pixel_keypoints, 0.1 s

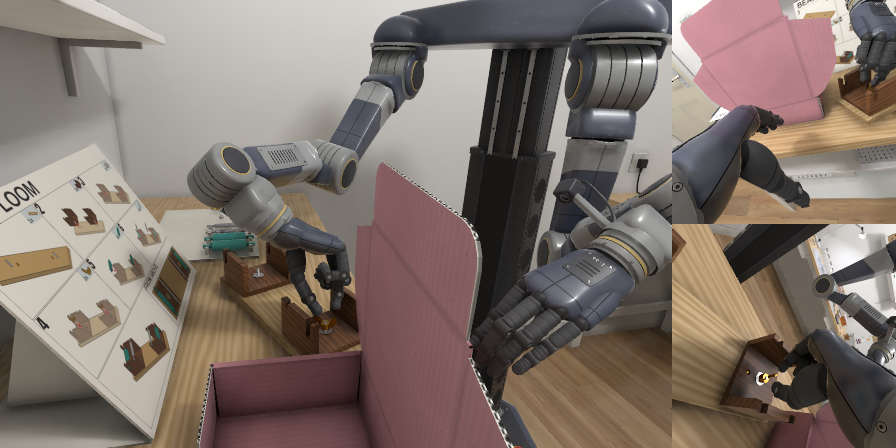R -15 117 598, 20 98 3, 88 -19 44, 6, tips 15 32 124, 15 62 126, 6 43 74, -10 40 66, -22 39 59. L 201 138 471, -38 83 41, 81 8 58, 96, tips 15 12 123, 21 -106 124, 4 -106 125, -13 -107 122, -28 -104 102. Base. Camera 391, 3 -94 -34

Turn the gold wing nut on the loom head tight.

R473502502480625501498616504t500499500i500500500m500500500r500500499l500500500 L733553500 B500500500
